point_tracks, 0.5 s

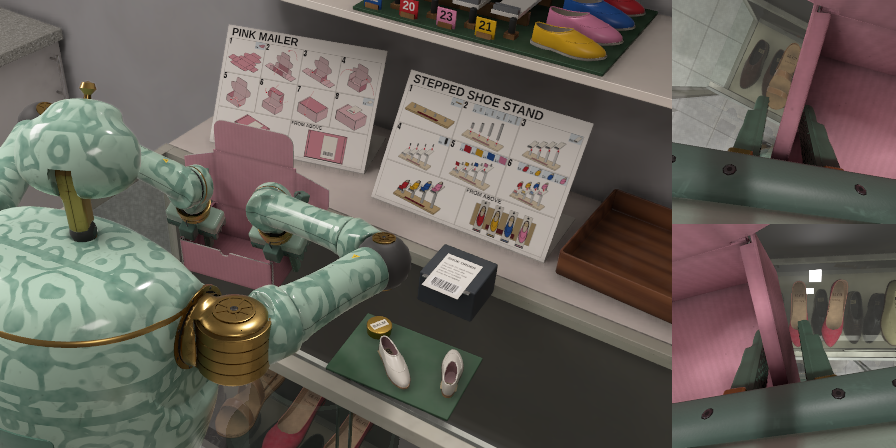R -100 81 1696, 11 54 83, 93 24 -29, 28. L -290 36 1755, -4 52 85, 94 32 -15, 30. Base. Camera 1105, 2 -80 -60
0: (276.8, 231.0, 1.596)
1: (276.3, 259.0, 1.703)
2: (297.4, 265.0, 1.689)
10: (193.6, 210.0, 1.652)
11: (210.5, 243.5, 1.751)
12: (189.3, 236.0, 1.758)
base: (0.000, 0.000, 0.000)

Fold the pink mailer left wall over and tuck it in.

0: (276.8, 232.1, 1.599)
1: (276.6, 259.8, 1.706)
2: (297.7, 265.8, 1.692)
10: (193.7, 214.5, 1.658)
11: (210.4, 245.9, 1.760)
12: (189.3, 238.3, 1.767)
